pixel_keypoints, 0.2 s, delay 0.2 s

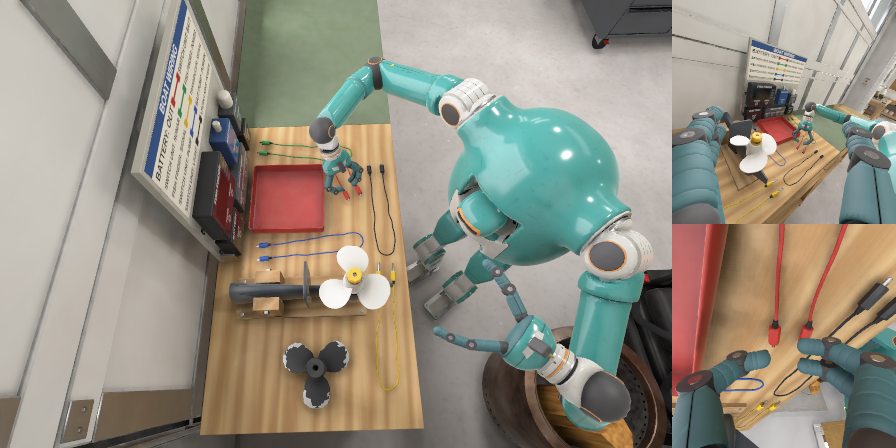R 37 -120 1165, 32 58 75, 82 -56 9, 26, tips 0 -22 129, 12 21 131, -12 21 131. L 229 134 634, -76 -55 35, 61 -78 9, 126, tips 0 75 145, 12 -74 147, -12 -74 147. Base. Camera 1063, -1 -40 -92

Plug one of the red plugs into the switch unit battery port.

R497411514504454513514445513t500499500i500500500m500500500 L692680500
